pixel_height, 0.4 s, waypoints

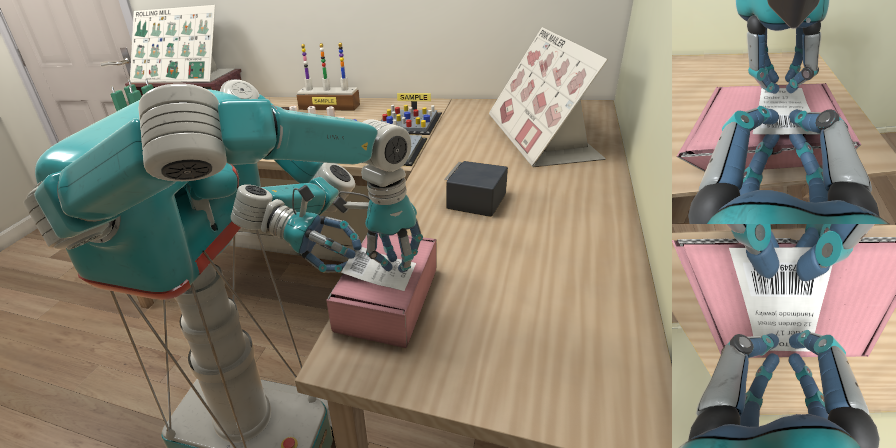R 48 500 673, 7 100 -2, 93 -5 37, 21, tips 0 -17 124, 17 0 123, 0 17 123, -17 0 123. L -32 505 711, 85 31 -43, -12 -68 -73, 21, tips 0 17 123, 17 0 123, 0 -17 123, -18 0 123. Base. Camera 609, -6 52 85, 99 11 0

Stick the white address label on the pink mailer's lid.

R396260108500500500501t500500500i500500500m500500500r500500501 L349248116500500500502t500501500i500500500m500498501r501500500 B500500500
